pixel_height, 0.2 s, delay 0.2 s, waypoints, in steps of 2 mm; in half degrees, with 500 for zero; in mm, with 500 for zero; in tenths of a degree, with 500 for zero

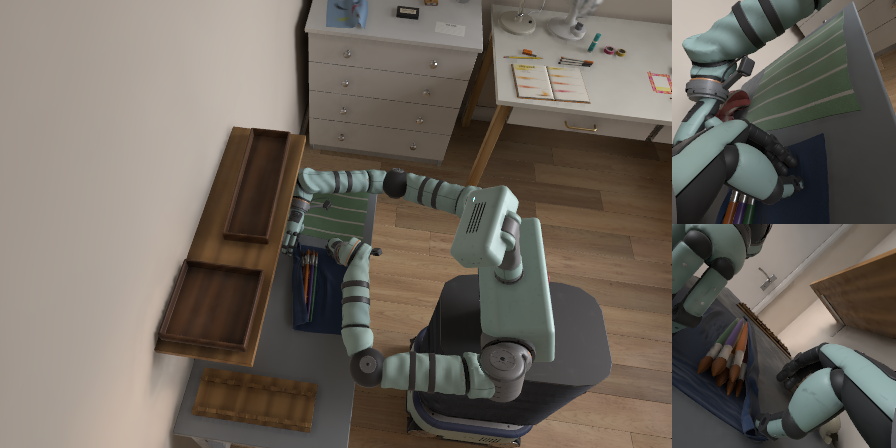R -85 1283 764, -15 87 -47, -26 -50 -83, 42, tips 14 11 105, 18 66 105, 3 65 105. L 51 1299 742, -1 100 0, 53 1 -84, 10, tips 13 -28 104, 18 -50 105, 4 -51 105. Base. Camera 2111, 3 83 55, 100 -4 0

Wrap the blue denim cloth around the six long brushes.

R286247413500500501502t497497500i500500500m500500500 L336258404500500500501t500500500i499498500m500500500 B500500500
